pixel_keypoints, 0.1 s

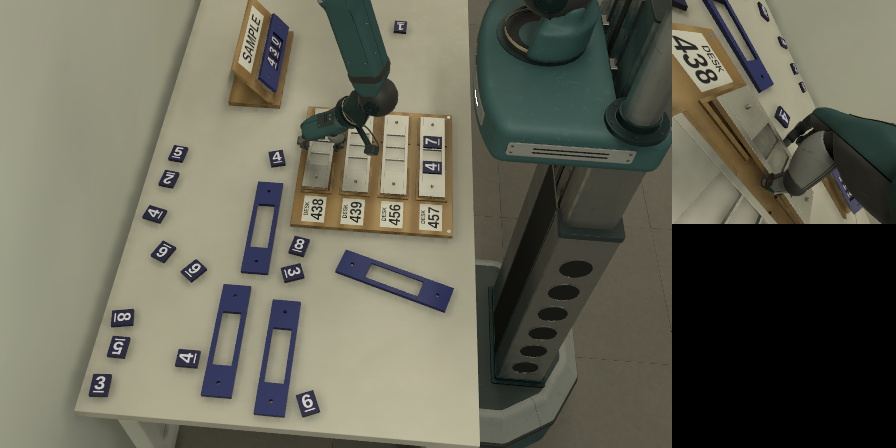R -33 -168 1568, 0 30 95, -100 -3 1, 32, tips 16 14 124, 14 77 125, 6 45 63. Base. Camera 1989, 0 -58 -81

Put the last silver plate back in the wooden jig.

R483349500493384501476384500t499517497i502484497m500500501 B500500500
